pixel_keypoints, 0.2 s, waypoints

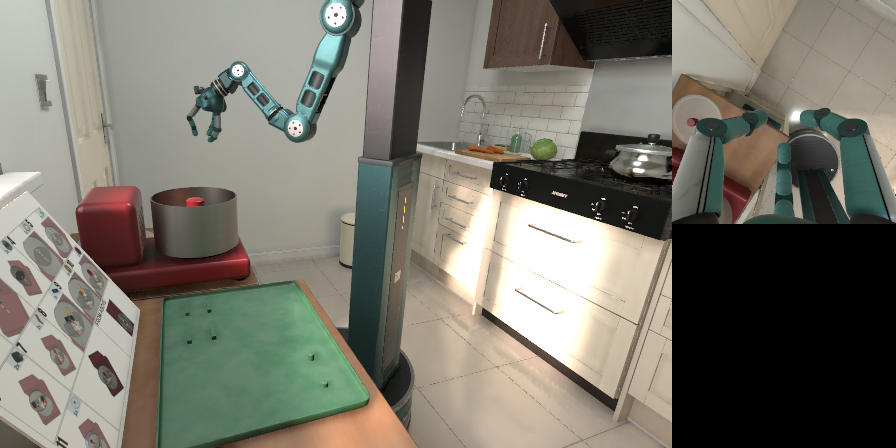R -454 -313 1364, -35 81 47, 88 11 46, 45, tips 0 -31 153, 26 15 152, -27 16 152. Base. Camera 445, 4 -95 -31

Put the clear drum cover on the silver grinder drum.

R364313468345360461368368468t500500500i500500500m500500500 B500500500
